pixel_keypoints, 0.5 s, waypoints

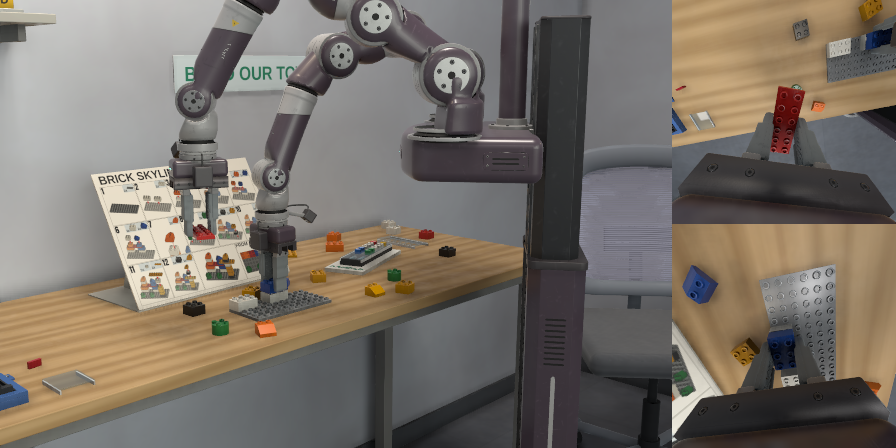R -128 122 1669, 1 98 20, 69 14 -71, 31. L -240 7 1430, 0 98 19, 93 -7 35, 31. Base. Camera 1261, -1 -98 -19

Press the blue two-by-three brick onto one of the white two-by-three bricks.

R436504500435587494441590507 L361405500369505496358506504 B500500500
